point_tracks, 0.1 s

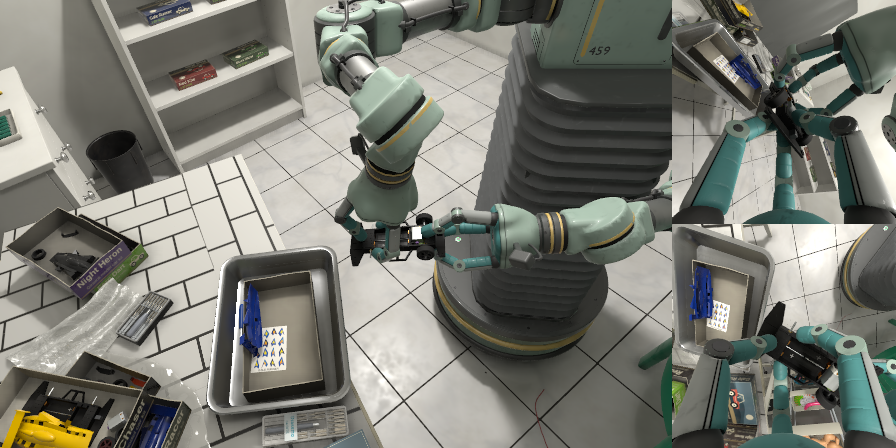R 58 20 664, -5 57 82, 99 15 -5, 32, tips 0 -18 142, 26 10 145, -25 9 145. L 145 24 656, -97 6 25, -23 -65 -72, 6, tips 0 18 146, 6 -4 144, -7 -4 143. Camera 1468, -8 -67 -74
0: (383.4, 186.2, 0.566)
1: (356.0, 233.2, 0.665)
2: (389.4, 238.1, 0.663)
3: (0.000, -0.018, 0.142)
4: (0.026, 0.010, 0.145)
5: (-0.025, 0.009, 0.145)
10: (513.9, 234.1, 0.625)
11: (429.2, 233.0, 0.646)
12: (430.4, 243.8, 0.665)
13: (0.000, 0.018, 0.146)
14: (0.006, -0.004, 0.144)
15: (-0.007, -0.004, 0.143)

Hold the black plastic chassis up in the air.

0: (383.1, 186.1, 0.566)
1: (351.8, 232.5, 0.666)
2: (393.0, 238.7, 0.663)
3: (0.000, -0.033, 0.146)
4: (0.029, 0.016, 0.146)
5: (-0.029, 0.015, 0.146)
10: (514.6, 234.1, 0.625)
11: (430.0, 234.5, 0.648)
12: (430.9, 242.7, 0.662)
13: (0.000, -0.003, 0.134)
14: (0.002, 0.012, 0.136)
15: (-0.004, 0.009, 0.137)
